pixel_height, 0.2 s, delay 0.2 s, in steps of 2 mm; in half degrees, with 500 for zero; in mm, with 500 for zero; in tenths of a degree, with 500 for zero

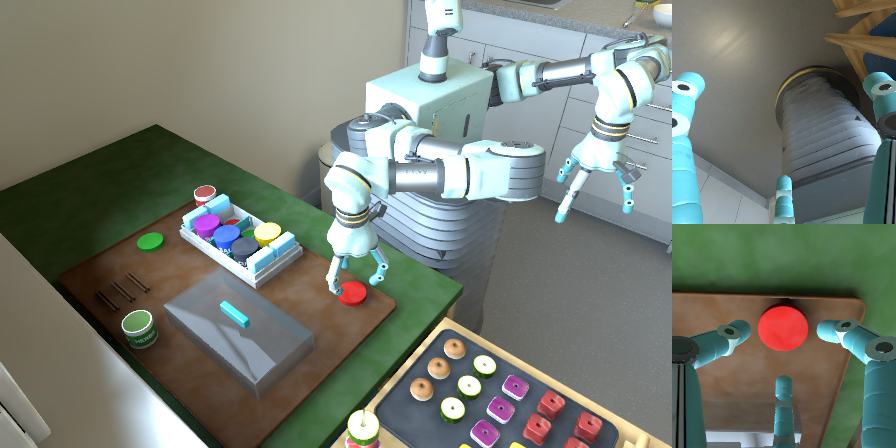R 17 705 695, 0 100 0, 35 0 -94, 68, tips 0 -42 147, 36 21 147, -36 21 147. L 487 601 799, 0 100 0, -77 0 -64, 142, tips 0 82 147, 71 -41 147, -71 -41 147. Base. Camera 1547, -1 63 77, 100 2 0

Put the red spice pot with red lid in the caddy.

R351291398500500500501t500500500i500500500m500500500 L582199473500500500500 B500500500
